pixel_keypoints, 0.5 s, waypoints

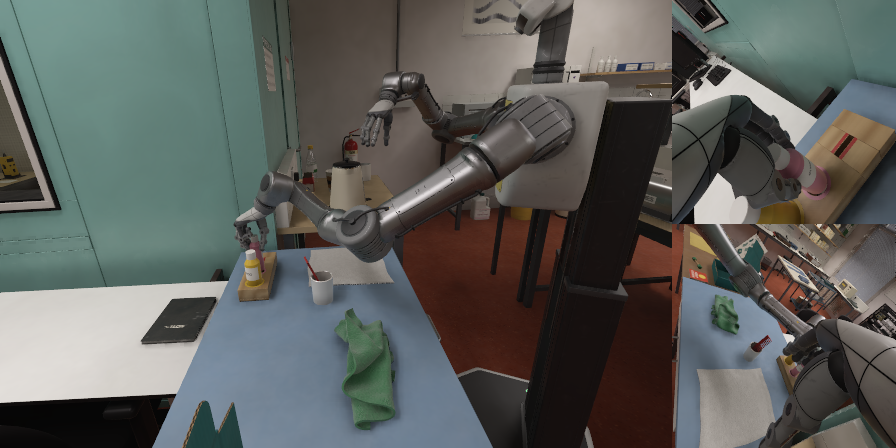R 152 -282 1170, -4 97 26, -59 19 -78, 104, tips 9 -10 133, 25 112 135, 6 113 135, -11 113 131. L -262 70 1081, 4 93 37, 96 7 -28, 29, tips 14 -24 134, 26 -70 135, 7 -68 136, -11 -46 60. Base. Camera 1381, -4 -93 -36

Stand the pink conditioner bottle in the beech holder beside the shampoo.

R545323500t500500500i500500500r500500500 L414489502423542506413540502t500479494i498514496m500507497r500501500 B500500500
